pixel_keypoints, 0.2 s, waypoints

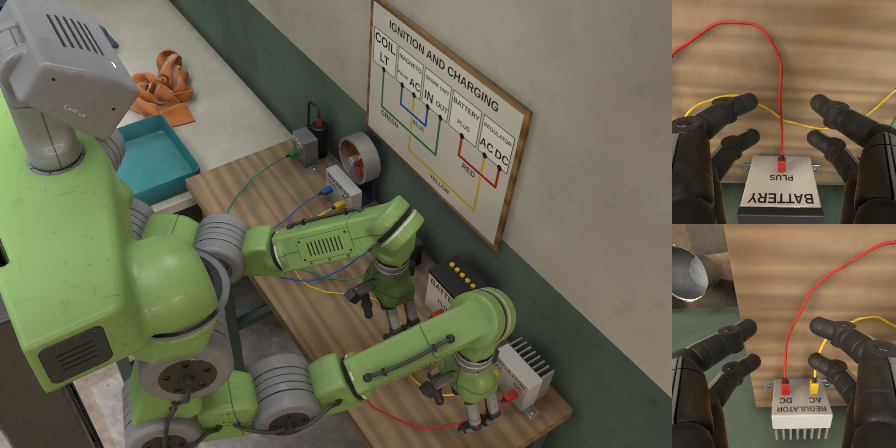R 207 307 1204, 0 69 72, -52 -61 59, 45, tips 18 -31 146, 18 30 146, -18 31 146, -18 -31 146. L 93 177 1331, 0 70 72, -53 -61 59, 45, tips 19 30 147, 18 -31 146, -18 -31 146, -18 31 146. Base. Camera 1189, 0 -70 -72

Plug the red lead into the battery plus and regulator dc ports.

done
